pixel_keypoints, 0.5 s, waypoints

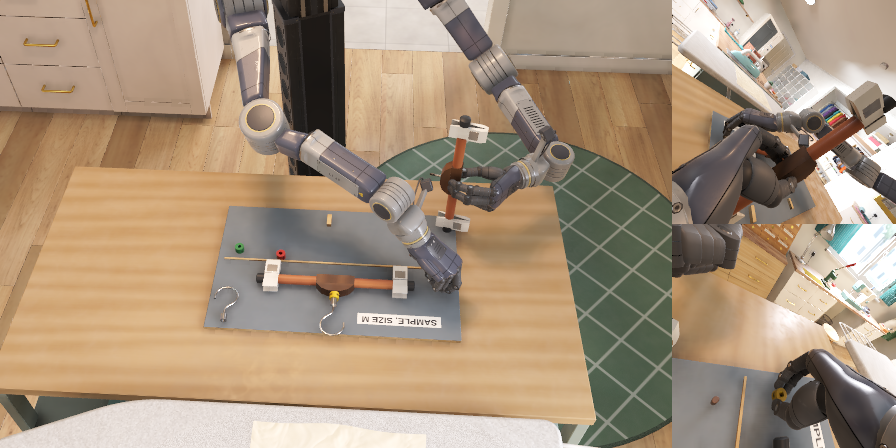R 214 120 1514, 1 64 77, 86 38 -33, 11, tips 16 33 124, 24 59 125, 7 59 125, -10 40 58, -22 41 52. L 249 -90 1517, -98 -15 13, 19 -74 64, 16, tips 16 -31 124, 24 -62 125, 7 -61 125, -10 -43 55, -22 -42 50. Base. Camera 1266, 0 -65 -76

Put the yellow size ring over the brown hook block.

R582504481592541487598549487t500510498i499495498m500495498r500502498l500501498 L676447501617429498617441504t499473489i499512496m498516493r500500500l500500500 B500500500
